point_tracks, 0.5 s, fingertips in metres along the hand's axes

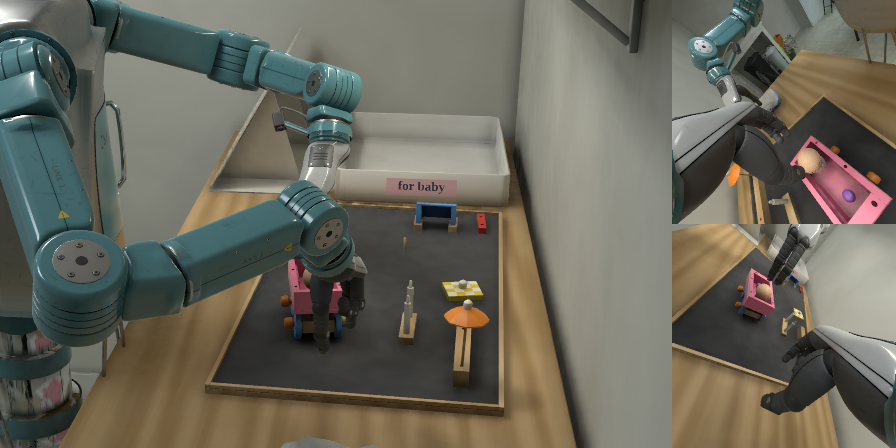R 2 137 1445, -2 93 37, 46 -32 83, 39, tips 15 9 124, 15 84 126, 6 44 74. L -28 19 1639, 3 93 37, 14 -37 92, 49, tips 16 -15 125, 24 -79 126, 7 -78 125. Base. Camera 791, 1 -93 -37
0: (338.1, 243.6, 1.400)
1: (325.9, 338.7, 1.420)
2: (346.9, 320.2, 1.469)
3 thumb: (0.015, 0.009, 0.124)
4 index: (0.015, 0.084, 0.126)
5 middle: (0.006, 0.044, 0.074)
10: (312.4, 158.1, 1.595)
11: (319.3, 227.3, 1.671)
12: (312.0, 245.1, 1.608)
13 thumb: (0.016, -0.015, 0.125)
14 index: (0.024, -0.079, 0.126)
15 middle: (0.007, -0.078, 0.125)
base: (0.000, 0.000, 0.000)

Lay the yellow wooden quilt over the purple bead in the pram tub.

0: (338.2, 243.6, 1.400)
1: (325.9, 338.7, 1.420)
2: (346.9, 320.2, 1.470)
3 thumb: (0.015, 0.009, 0.125)
5 middle: (0.006, 0.044, 0.075)
10: (312.4, 158.1, 1.595)
11: (319.3, 227.2, 1.671)
12: (312.0, 245.2, 1.607)
13 thumb: (0.016, -0.014, 0.125)
base: (-0.001, 0.011, -0.059)
